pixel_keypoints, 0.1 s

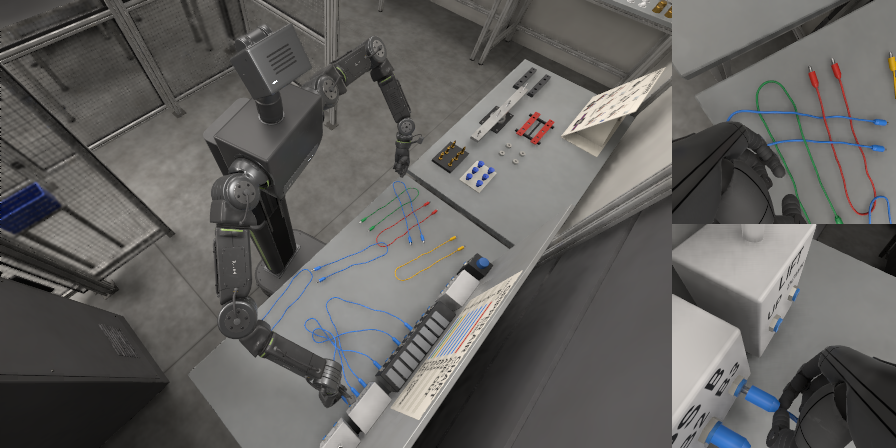R 19 543 966, 54 29 79, -62 77 14, 0, tips 14 32 91, 16 45 92, 6 38 54, -8 35 48, -18 35 44. L 265 -201 1267, -37 93 -9, -42 -25 -88, 10, tips 15 -23 90, 14 -56 92, 5 -37 62, -8 -34 55, -18 -33 50. Base. Camera 1160, 2 -46 -89

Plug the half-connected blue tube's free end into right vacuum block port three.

R486766495511751495505761496t501506497i501495497m500500499r500500500l500499500 L572389500561424496563430504i499500500m500500500r500500500l500500499 B500500500
